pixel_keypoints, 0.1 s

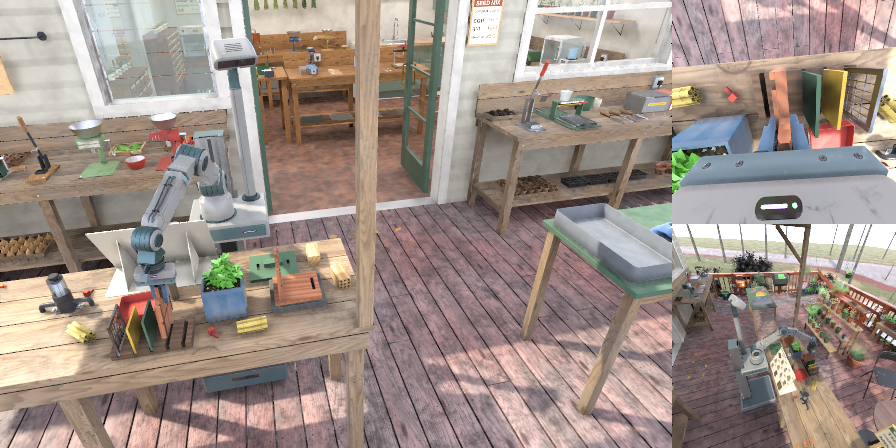R -553 239 1319, -1 87 50, -98 9 -18, 16. Base. Camera 1034, -3 -86 -51

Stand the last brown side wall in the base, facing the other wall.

R320562498330607497323608499 B500500500
